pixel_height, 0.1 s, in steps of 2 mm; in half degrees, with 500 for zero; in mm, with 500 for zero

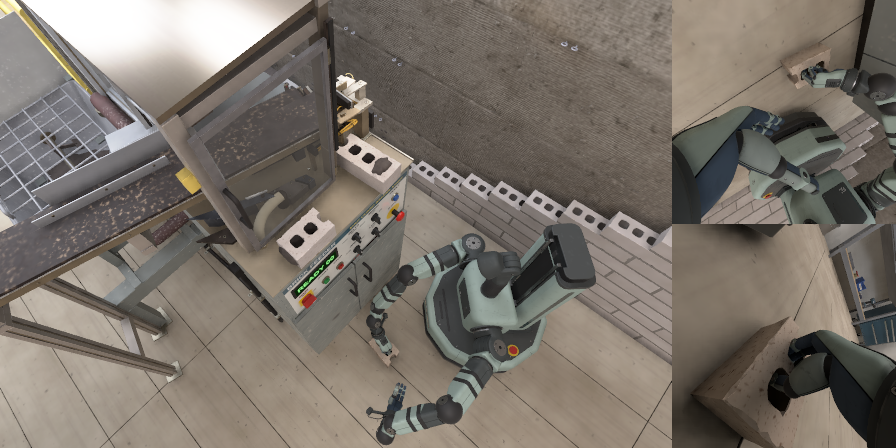R 55 1995 347, -14 98 -11, 62 0 -78, 13, tips 13 26 104, 20 52 105, 6 52 105, -8 35 48. L 100 1755 154, 37 -15 92, -14 -98 -11, 81, tips 13 10 103, 18 -89 104, 3 -89 105, -11 -90 102. Camera 2043, -8 88 46, 100 9 0

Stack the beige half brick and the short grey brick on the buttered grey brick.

R383347025500500500487t503527487i498485494m499485492r500500500 L398385144500500500500
